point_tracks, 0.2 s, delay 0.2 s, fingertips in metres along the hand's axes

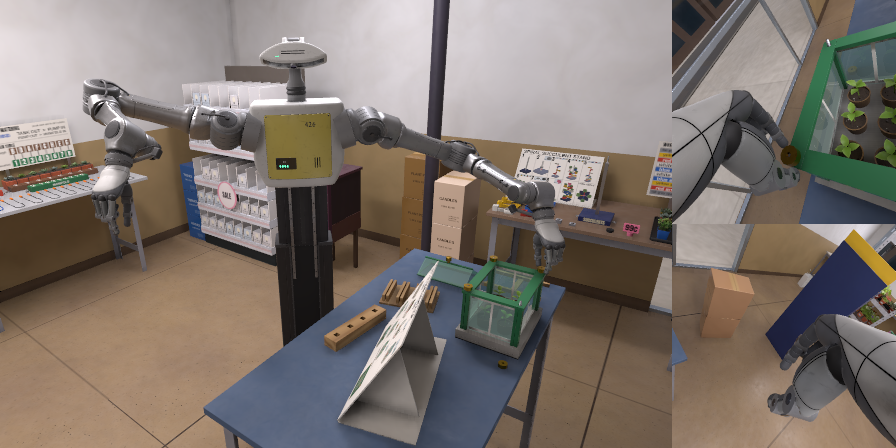R -538 3 1131, 2 93 37, -12 37 -92, 21, tips 14 24 134, 17 77 136, 7 47 80, -11 43 71. L 652 134 1424, 2 92 39, -13 -39 91, 17, tips 15 -27 134, 16 -75 136, 7 -46 79, -11 -44 70. Base. Camera 851, -2 -93 -37
0: (111.1, 178.1, 1.087)
1: (125.2, 221.4, 1.150)
2: (116.0, 227.4, 1.112)
3 thumb: (0.014, 0.024, 0.134)
4 index: (0.017, 0.077, 0.136)
5 middle: (0.007, 0.047, 0.080)
6 ring: (-0.011, 0.043, 0.071)
10: (547.7, 230.7, 1.377)
11: (538.4, 262.6, 1.441)
12: (544.8, 268.2, 1.407)
13 thumb: (0.015, -0.027, 0.134)
14 index: (0.016, -0.075, 0.136)
15 middle: (0.007, -0.046, 0.079)
16 ring: (-0.011, -0.044, 0.070)
base: (0.000, 0.000, 0.000)

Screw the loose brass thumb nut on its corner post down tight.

0: (110.9, 178.2, 1.087)
1: (125.2, 221.5, 1.150)
2: (115.9, 227.6, 1.112)
4 index: (0.016, 0.077, 0.135)
10: (546.9, 230.7, 1.378)
11: (535.1, 264.1, 1.433)
12: (547.4, 267.5, 1.410)
13 thumb: (0.014, -0.027, 0.134)
14 index: (0.016, -0.074, 0.136)
15 middle: (0.007, -0.047, 0.080)
16 ring: (-0.011, -0.043, 0.072)
